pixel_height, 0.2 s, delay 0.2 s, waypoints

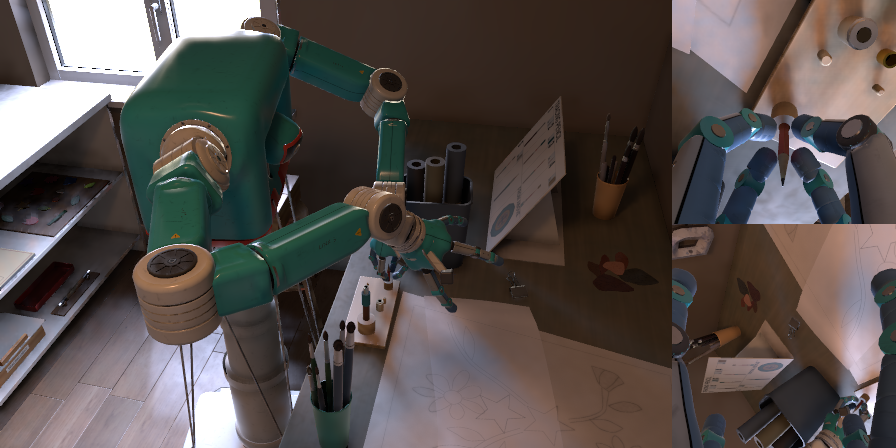R 170 660 795, 64 70 31, -74 46 49, 126, tips 0 -73 123, 72 0 123, 0 73 123, -72 0 123. L 89 972 1145, 1 100 2, -48 2 -88, 18, tips 0 16 123, 16 0 123, 0 -16 123, -16 0 123. Base. Camera 1031, -2 59 81, 100 4 0

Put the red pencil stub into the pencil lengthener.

R456262371500500501500t500500500i500500500m500501500r501500500 L388272056501500499501t500500501i501500499m500500500r500500500 B501500499
